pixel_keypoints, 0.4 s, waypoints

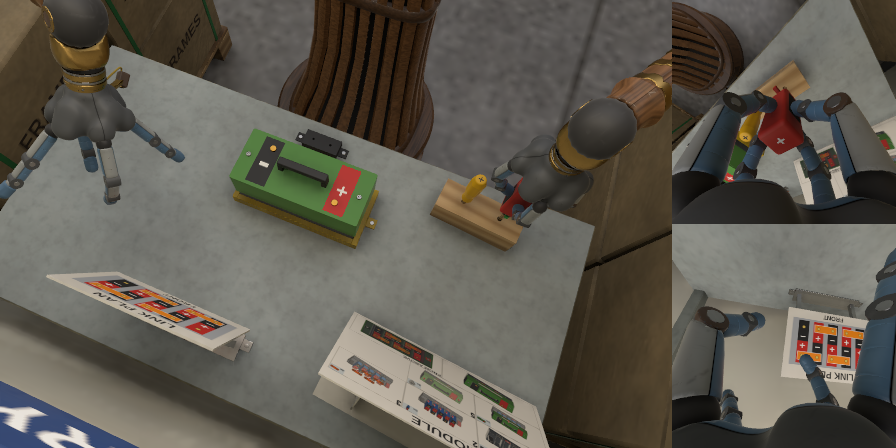R -417 -80 864, -19 75 63, 58 60 -54, 79, tips 0 -49 179, 143 0 160, 0 49 179, -143 0 160. L 358 -52 928, 0 27 96, 94 33 -9, 35, tips 0 26 177, 29 3 178, 5 -28 178, -25 -3 177. Base. Camera 1897, 0 -31 -95

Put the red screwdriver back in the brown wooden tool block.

R256342500257410498274454502t500500500i503500497m500499500r496500496 L706432529691470526671460524t500486493i478501488m500522488r520499488 B500500500
